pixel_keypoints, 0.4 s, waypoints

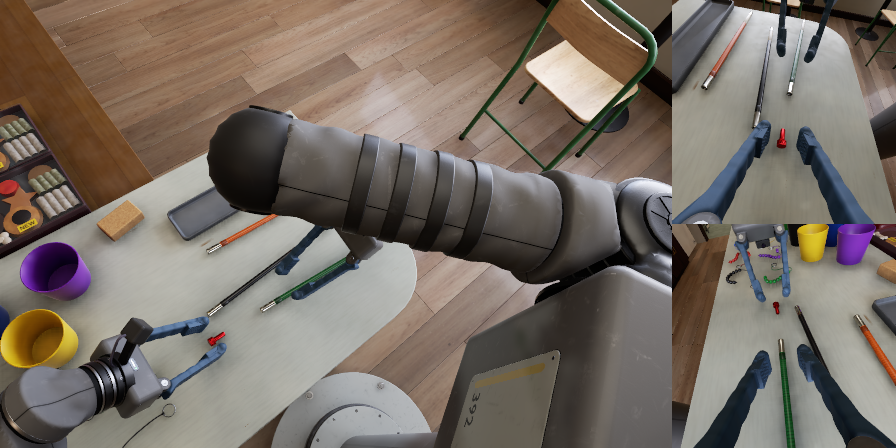R -74 97 743, -75 63 22, -56 -77 30, 36. L -209 186 691, 51 -10 86, 61 74 -28, 36. Camera 763, 13 -44 -89

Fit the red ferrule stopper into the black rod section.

R457502493420594487401558484 L301711479378692485358649485
